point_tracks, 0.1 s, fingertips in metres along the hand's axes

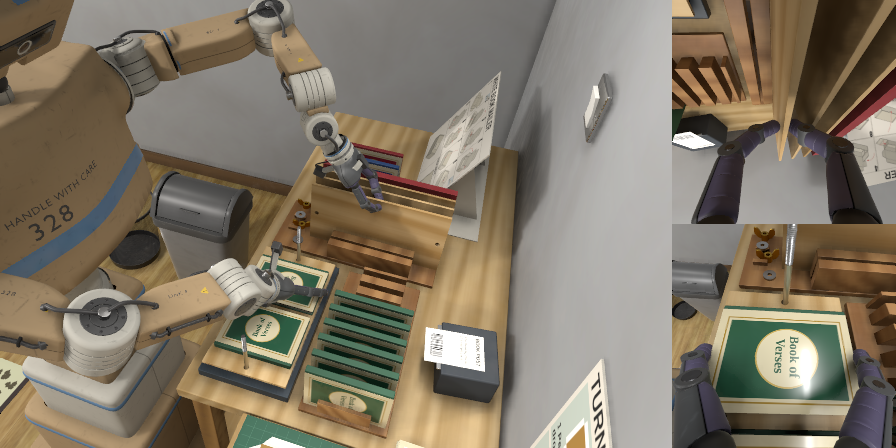R -108 127 1104, 17 6 98, 96 23 -18, 126, tips 0 -86 138, 0 86 140. L 92 -50 1123, 53 61 59, 21 -77 61, 7, tips 0 12 146, 0 -12 146. Base. Camera 914, 6 -72 -69
0: (269.0, 285.0, 0.985)
1: (254.1, 273.3, 1.116)
2: (317.3, 289.9, 1.091)
3 thumb: (0.000, -0.086, 0.138)
4 index: (0.000, 0.086, 0.140)
10: (348.4, 163.7, 1.052)
11: (377.5, 195.9, 1.131)
12: (375.5, 205.0, 1.114)
13 thumb: (0.000, 0.012, 0.146)
14 index: (0.000, -0.012, 0.146)
base: (0.000, 0.000, 0.000)

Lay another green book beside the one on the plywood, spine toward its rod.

0: (269.0, 285.2, 0.985)
1: (254.1, 273.4, 1.116)
2: (317.3, 290.1, 1.090)
3 thumb: (0.000, -0.092, 0.134)
4 index: (0.000, 0.090, 0.137)
10: (348.9, 164.4, 1.054)
11: (377.8, 197.7, 1.130)
12: (376.3, 204.5, 1.118)
13 thumb: (0.000, 0.008, 0.146)
14 index: (0.000, -0.008, 0.146)
